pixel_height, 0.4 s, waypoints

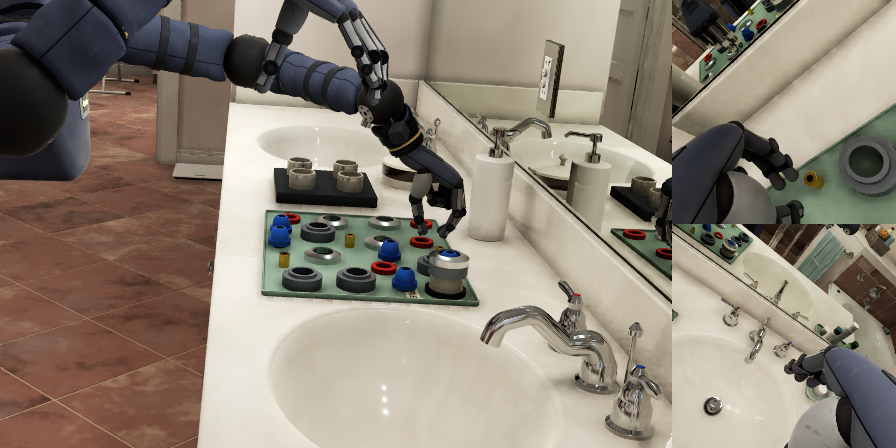R -6 162 1023, 0 100 0, 100 0 -1, 96, tips 15 -12 123, 21 106 124, 4 106 125, -13 107 122, -28 104 102. L 192 446 1474, -1 100 0, -100 -1 -7, 16, tips 15 -31 124, 24 -62 125, 6 -62 125, -10 -40 66, -21 -39 59. Base. Camera 497, 2 29 96, 100 -8 0

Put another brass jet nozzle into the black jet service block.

R317086335 L441233047500502499501t500500500i500500500m500500500r500500500l500500500 B500500500
